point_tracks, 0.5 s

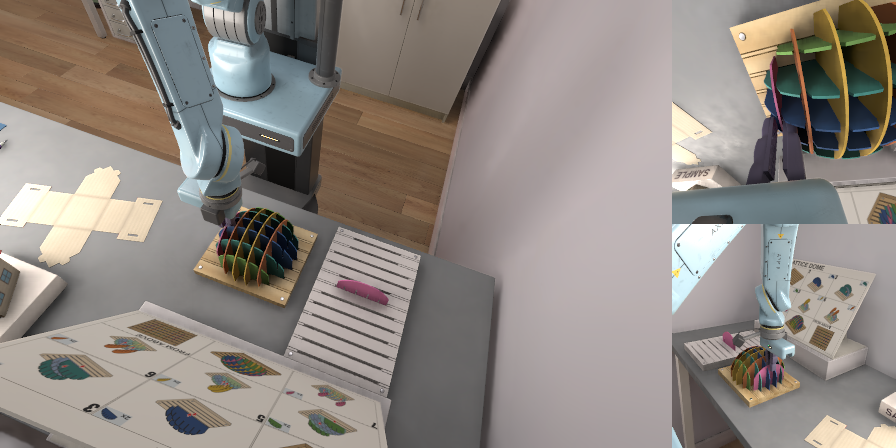R -209 -1 677, -12 55 82, 93 34 -9, 8. Camera 1447, 11 -56 -82
0: (218.1, 182.7, 0.578)
1: (221.0, 220.1, 0.678)
2: (234.1, 225.1, 0.676)

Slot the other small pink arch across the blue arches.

0: (216.3, 173.1, 0.557)
1: (219.3, 213.1, 0.658)
2: (233.3, 218.3, 0.655)
